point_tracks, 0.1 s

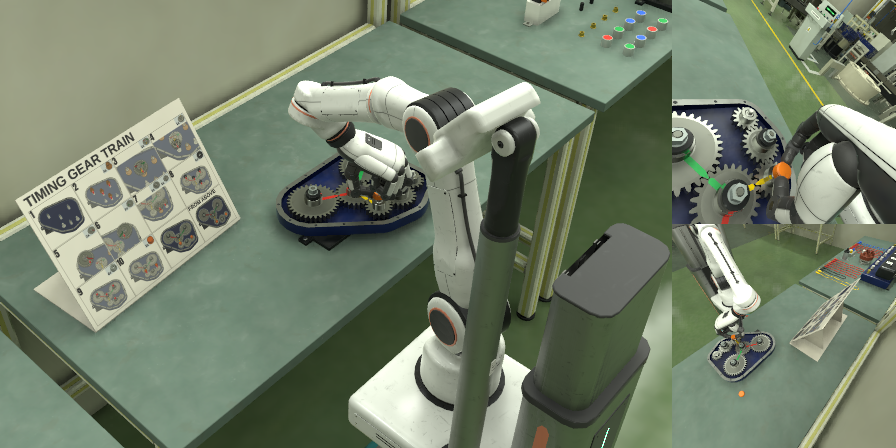R 96 -56 1934, 3 75 66, 100 1 -5, 9, tips 25 44 154, 26 84 157, 9 65 89, -14 61 79, -31 59 72. Base. Camera 1322, 0 -74 -67
0: (379.3, 153.2, 1.855)
1: (372.2, 197.2, 1.935)
2: (385.5, 197.4, 1.934)
3: (0.025, 0.044, 0.154)
4: (0.026, 0.084, 0.157)
5: (0.009, 0.065, 0.089)
6: (-0.014, 0.061, 0.079)
7: (-0.031, 0.059, 0.072)
base: (0.000, 0.000, 0.000)

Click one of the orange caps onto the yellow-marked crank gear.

0: (379.5, 154.9, 1.858)
1: (374.4, 198.8, 1.937)
2: (383.6, 198.9, 1.936)
3: (0.026, 0.058, 0.149)
4: (0.028, 0.070, 0.150)
5: (0.009, 0.064, 0.089)
6: (-0.014, 0.062, 0.079)
7: (-0.030, 0.059, 0.072)
